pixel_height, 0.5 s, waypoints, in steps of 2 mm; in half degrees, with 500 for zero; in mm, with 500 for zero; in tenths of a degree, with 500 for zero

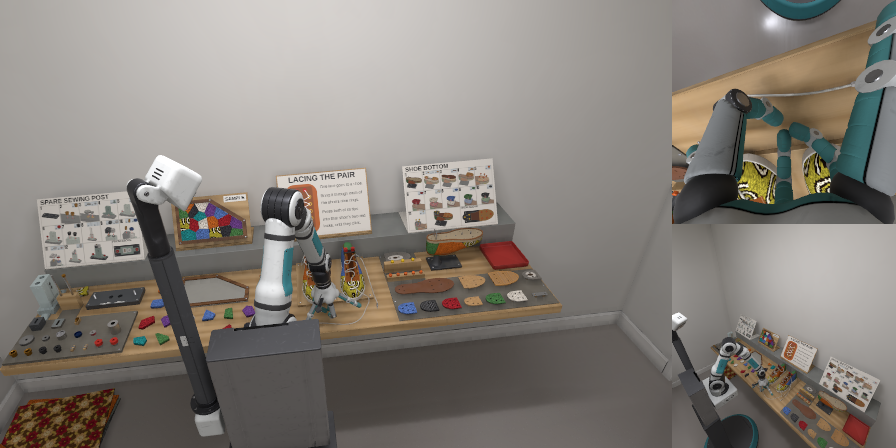R -85 1167 1238, 7 100 4, -41 -1 91, 13, tips 0 -15 132, 113 -37 129, 8 11 132, -9 12 133, -113 -37 129. Base. Camera 1203, -3 53 85, 100 5 0

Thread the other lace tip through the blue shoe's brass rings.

R307317016499564507500t500500500i500499500m500500500r500500500l500500501 B500499500
